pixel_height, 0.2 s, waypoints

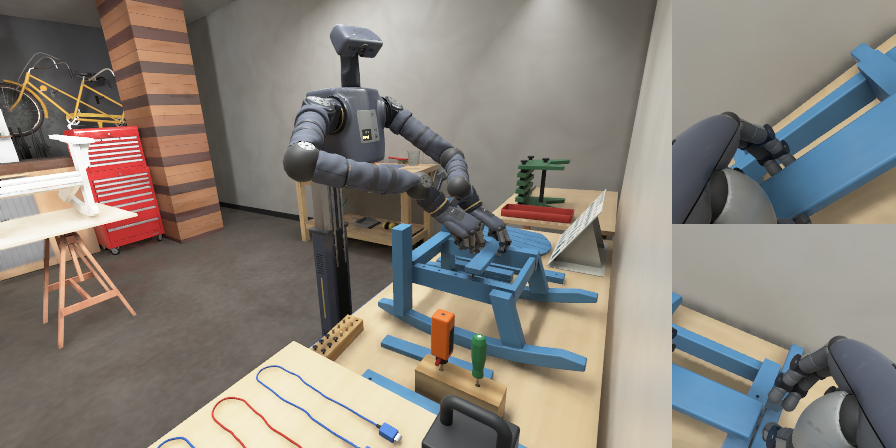R 337 358 846, 22 94 26, 77 0 -64, 16, tips 15 31 124, 24 62 125, 7 63 125, -10 40 66, -22 40 59. L 456 427 967, 3 100 -2, -76 3 64, 41, tips 15 -18 124, 24 -74 126, 6 -74 126, -10 -42 56, -22 -41 51. Base. Camera 664, -2 30 95, 100 7 0

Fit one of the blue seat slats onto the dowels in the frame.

R466246306500500500499t501500500i500500500m500500500r500500500l500500499 L488251232500501499485t502478495i499511497m500512497r500500500l500500500 B500500500
